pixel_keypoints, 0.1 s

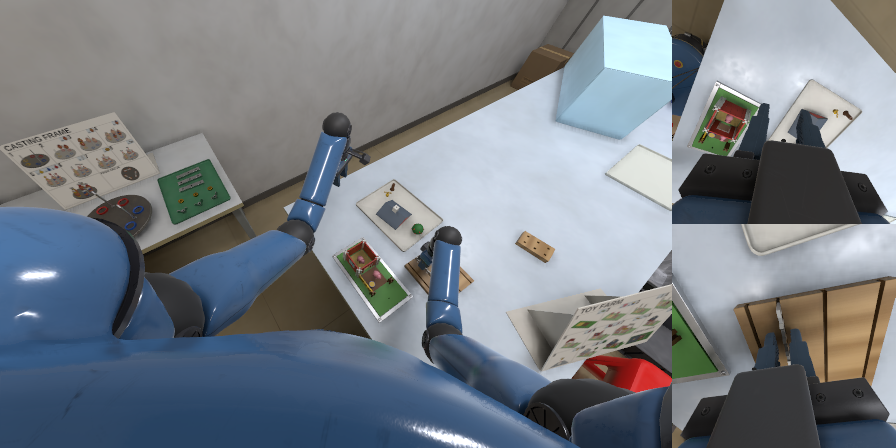R 354 162 898, 0 53 85, 84 -46 29, 18. L 13 -166 808, 5 43 90, 53 -78 34, 36. Base. Camera 893, 0 -53 -85

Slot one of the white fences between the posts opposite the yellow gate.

R597541508582563507589556507 L501395500 B500500500
